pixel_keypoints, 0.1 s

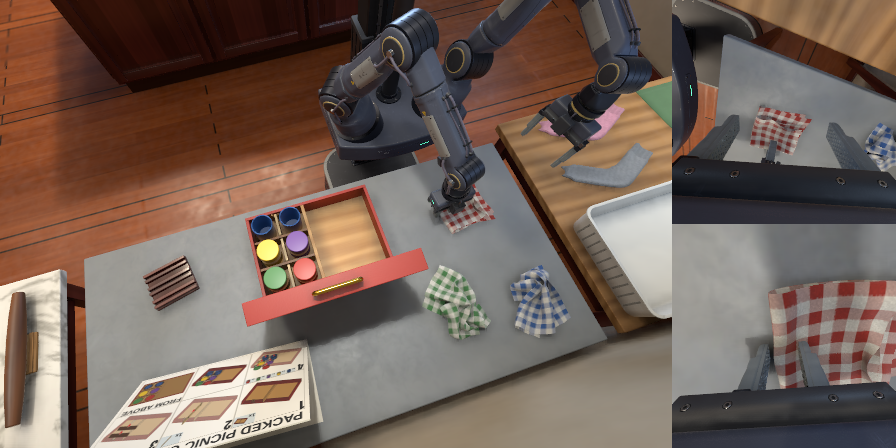R 317 -40 1001, 7 37 93, 93 -35 7, 32. L 529 -200 871, -18 43 88, 53 80 -28, 100. Base. Camera 1730, -2 -38 -93

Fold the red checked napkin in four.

R617451502600482503612474502 L741333500 B500500500
